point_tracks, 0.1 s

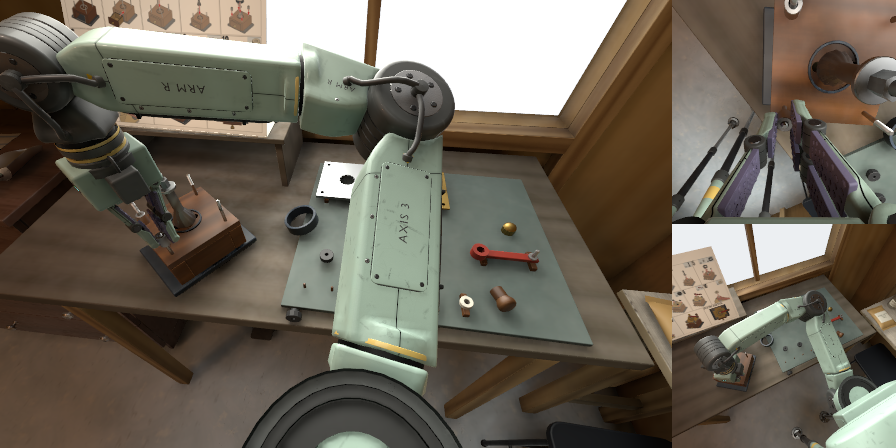R -278 14 459, 0 67 75, 63 -58 51, 13. Base. Camera 485, 0 -67 -75
0: (112.5, 169.9, 0.369)
1: (146.2, 238.1, 0.450)
2: (166.1, 225.6, 0.467)
base: (0.000, 0.000, 0.000)

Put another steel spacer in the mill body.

0: (120.6, 181.1, 0.383)
1: (155.5, 242.8, 0.467)
2: (167.2, 235.3, 0.478)
